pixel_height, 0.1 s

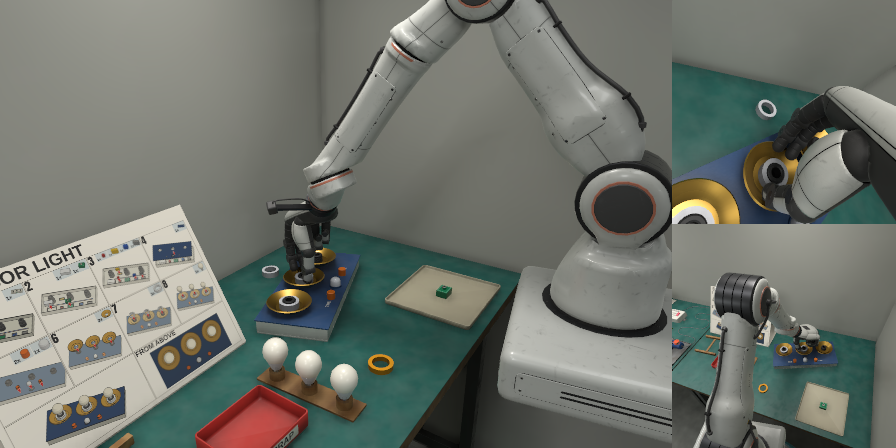R -83 527 1033, -1 100 0, -35 -1 94, 45, tips 21 33 176, 33 98 178, 9 99 178, -14 57 93, -31 56 83. Base. Camera 594, 0 37 93, 100 1 0

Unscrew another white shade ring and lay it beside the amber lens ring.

R302268066500544499503t500500500i501503500m500502500r500500501l501500501 B500500500
